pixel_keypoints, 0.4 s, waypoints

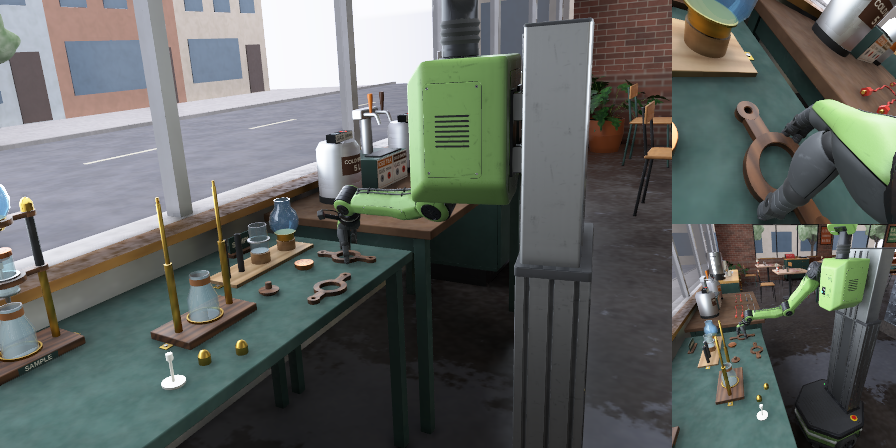R 32 93 1759, 7 96 28, -3 -28 96, 83, tips 16 -2 125, 24 97 126, 6 96 125, -10 41 59. Base. Camera 595, -7 -96 -28

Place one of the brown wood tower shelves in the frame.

R505474495508537499507523491t500518502i499495501m500486499r500501497
